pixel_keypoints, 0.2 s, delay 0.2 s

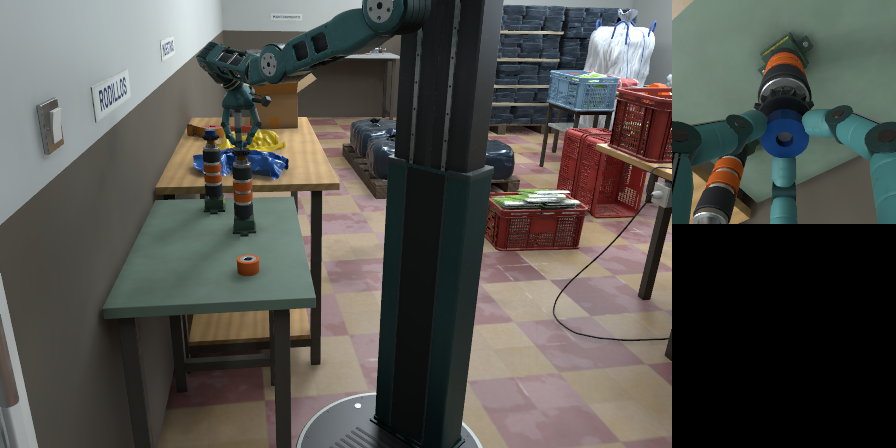R -273 -238 1618, -2 93 37, -83 19 -52, 28, tips 0 -22 152, 20 12 152, -19 11 153. Base. Camera 636, 2 -93 -36

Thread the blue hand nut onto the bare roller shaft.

R403312500413373501395376498t500497500i503502500m498502500 B500500500
